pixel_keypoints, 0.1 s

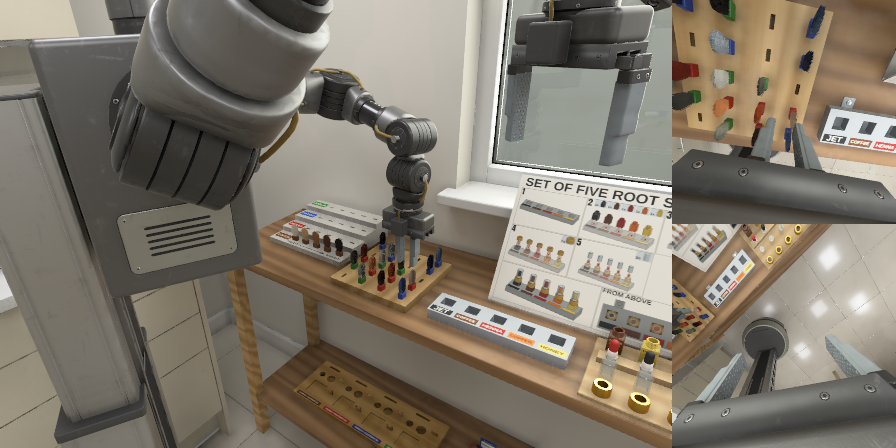R 233 -88 438, 6 91 41, 38 36 -85, 110. L 167 81 984, 5 91 41, 74 24 -63, 25. Base. Camera 584, -6 -91 -41

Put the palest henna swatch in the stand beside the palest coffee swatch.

R739182501 L575485492583560493567552492 B500500500
